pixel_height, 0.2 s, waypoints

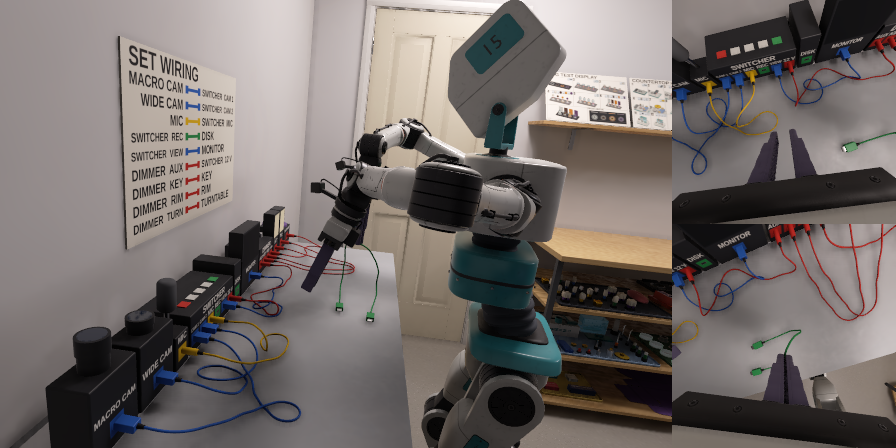R 87 298 1067, -5 100 -4, 56 6 83, 3. L -27 338 829, -37 93 7, 21 0 98, 21. Base. Camera 468, 2 23 97, 100 -9 0

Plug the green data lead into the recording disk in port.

R363252123505500495497 L309282130 B500500500
